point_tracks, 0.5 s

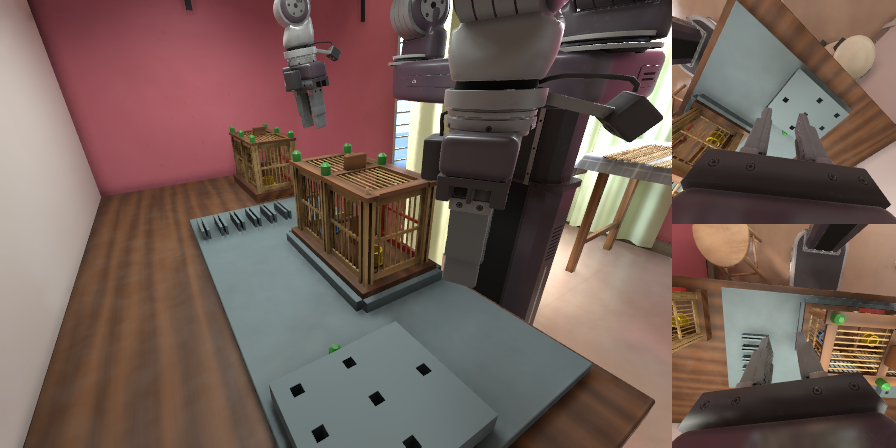R -52 -241 726, 17 86 48, 72 23 -66, 34. L 124 34 296, 3 90 43, -51 38 -77, 34. Base. Camera 1137, -3 -90 -43
0: (301.8, 64.6, 0.668)
1: (305.5, 120.8, 0.744)
2: (320.8, 121.1, 0.708)
10: (486.0, 129.6, 0.245)
11: (458.4, 272.5, 0.276)
12: (469.0, 245.8, 0.317)
base: (0.000, 0.000, 0.000)

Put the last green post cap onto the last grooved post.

0: (274.1, 62.9, 0.737)
1: (272.8, 115.6, 0.801)
2: (290.5, 115.3, 0.780)
10: (370.7, 212.0, 0.313)
11: (351.2, 316.0, 0.348)
12: (383.5, 295.4, 0.380)
